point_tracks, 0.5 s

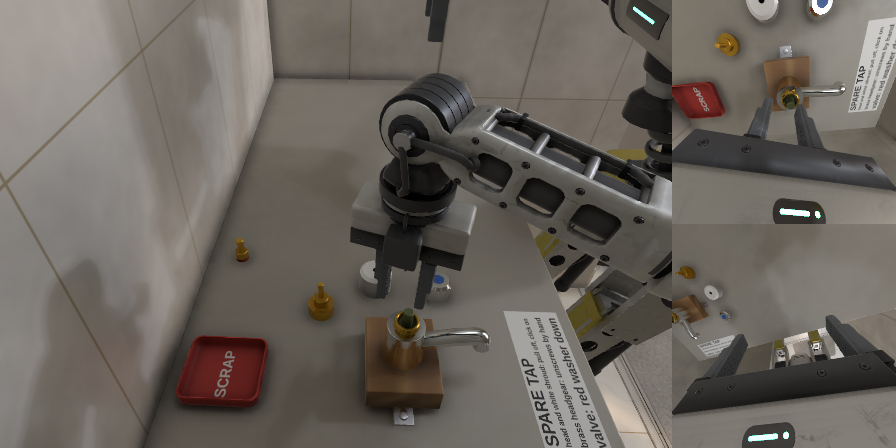R 145 -303 675, 0 76 64, 12 -64 76, 110. L 74 74 507, 0 76 65, 93 24 -28, 32. Base. Camera 526, 0 -76 -64
0: (446.0, -78.1, 0.598)
1: (435.3, 32.5, 0.626)
2: (431.4, 6.1, 0.725)
10: (413.4, 204.3, 0.430)
11: (424.5, 296.1, 0.500)
12: (378.8, 283.0, 0.514)
base: (0.000, 0.000, 0.000)

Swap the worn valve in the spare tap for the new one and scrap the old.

0: (446.0, -78.1, 0.598)
1: (435.2, 32.5, 0.626)
2: (431.4, 6.1, 0.725)
10: (420.2, 232.3, 0.440)
11: (424.9, 318.8, 0.510)
12: (391.8, 303.6, 0.527)
